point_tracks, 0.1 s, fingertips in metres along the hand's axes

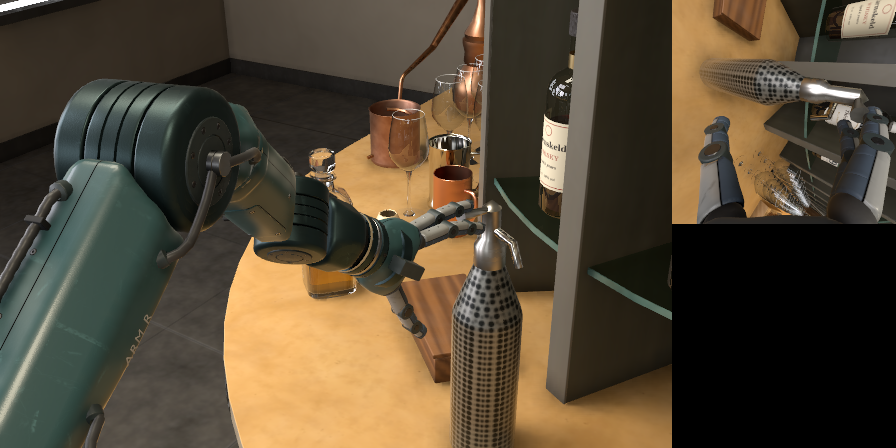R 114 56 886, 68 26 69, 43 -90 -8, 106, tips 0 -64 122, 10 79 114, -10 62 123. Camera 744, -5 -89 -46
0: (369.4, 248.7, 0.803)
1: (416.4, 327.9, 0.891)
2: (468.0, 222.5, 0.881)
3 thumb: (0.000, -0.064, 0.122)
4 index: (0.010, 0.079, 0.114)
5 middle: (-0.010, 0.062, 0.123)

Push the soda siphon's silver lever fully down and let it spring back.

0: (369.8, 258.8, 0.808)
1: (414.7, 339.4, 0.894)
2: (467.2, 235.8, 0.887)
3 thumb: (0.000, -0.063, 0.122)
4 index: (0.010, 0.021, 0.128)
